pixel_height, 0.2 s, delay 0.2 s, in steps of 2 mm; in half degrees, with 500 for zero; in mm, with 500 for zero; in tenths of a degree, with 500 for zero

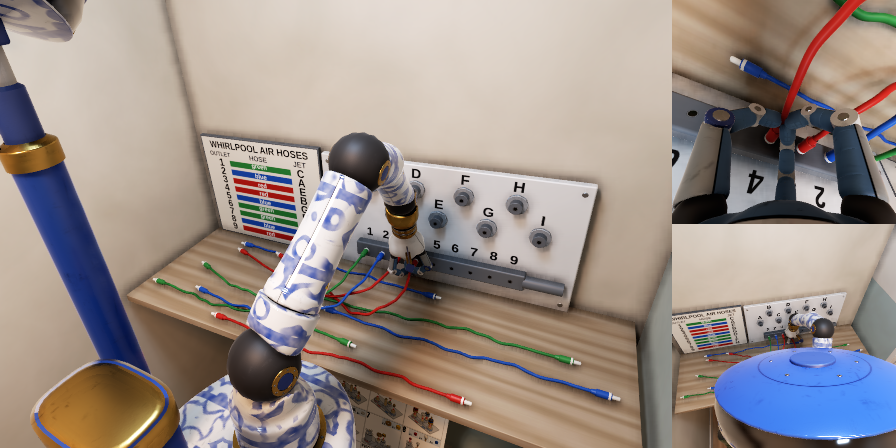R 142 707 947, 13 97 22, -84 -1 53, 2, tips 0 -11 132, 8 5 131, -2 6 130. Base. Camera 1655, -4 50 86, 100 7 0

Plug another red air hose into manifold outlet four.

R410269474500500500526t500488501i512506502m482506503 B500500500
